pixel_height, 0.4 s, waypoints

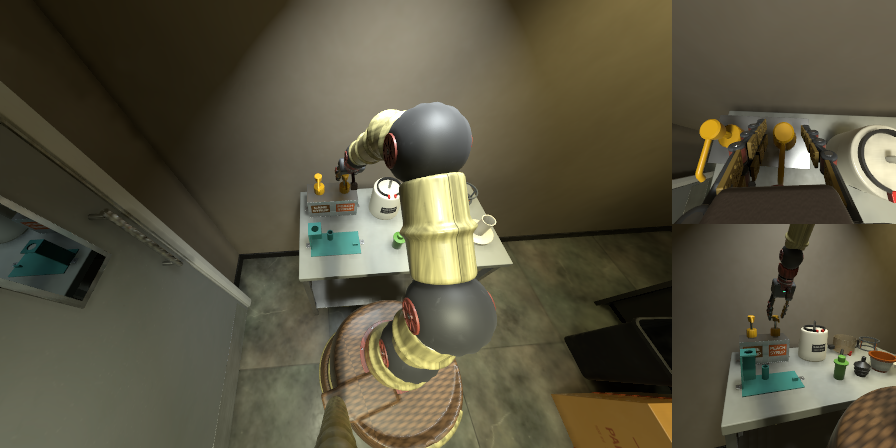R 44 696 724, -10 83 56, 99 0 16, 55. Camera 933, 0 83 55, 100 0 0

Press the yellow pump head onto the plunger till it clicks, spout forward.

R346169287503500500505
